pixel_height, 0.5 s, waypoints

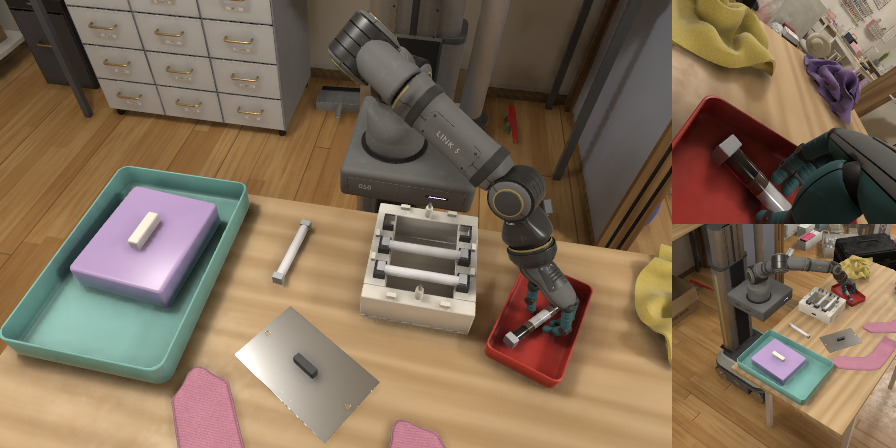R 312 669 395, 0 100 0, 58 0 -82, 25, tips 12 21 104, 18 58 105, 3 58 105. Base. Camera 689, -1 75 66, 100 1 0

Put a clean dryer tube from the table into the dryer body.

R547290083501500499501t500500500i500500500m500500500 B501500500
